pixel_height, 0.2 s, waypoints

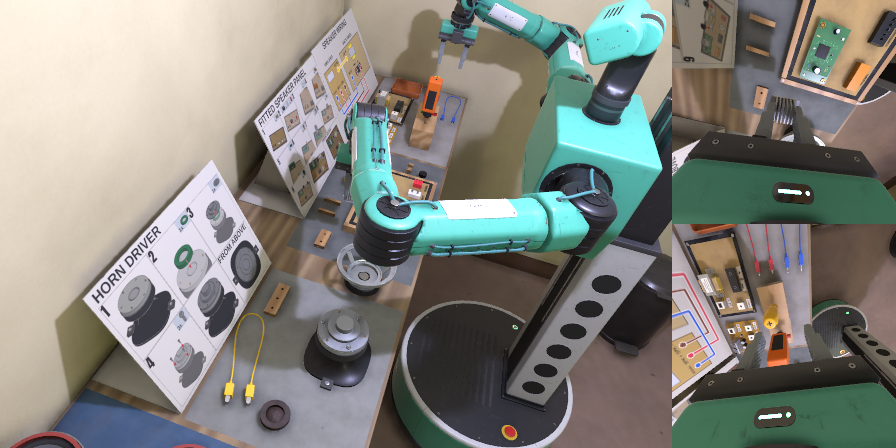R 452 694 1582, 1 100 -1, 96 -1 -28, 58. L 143 806 1012, -1 100 0, 98 1 -20, 26. Base. Camera 950, 8 67 74, 99 -12 0

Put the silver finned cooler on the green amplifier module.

R449061256 L368183146500506499491 B500500500
